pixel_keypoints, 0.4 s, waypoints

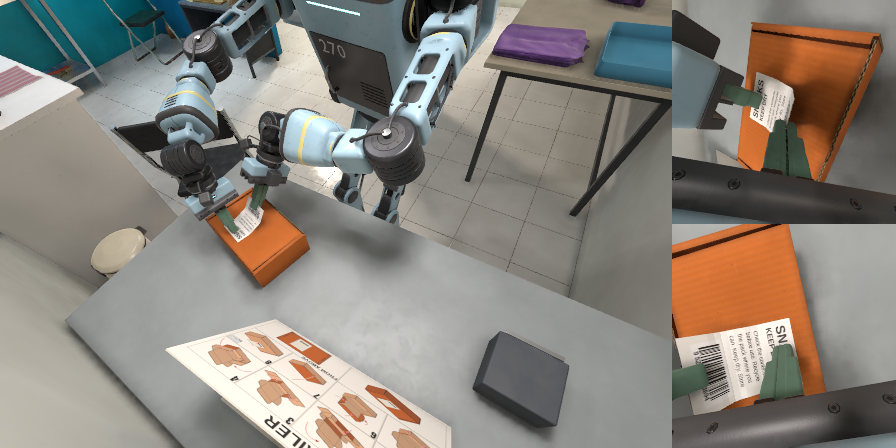R -272 9 792, 32 75 58, -74 58 -35, 0. L -211 -52 797, -36 83 42, 65 -10 75, 0. Base. Camera 700, -11 -59 -80

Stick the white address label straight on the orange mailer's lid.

R372450505401501505394508505 L433409505423470502419471509 B500500500
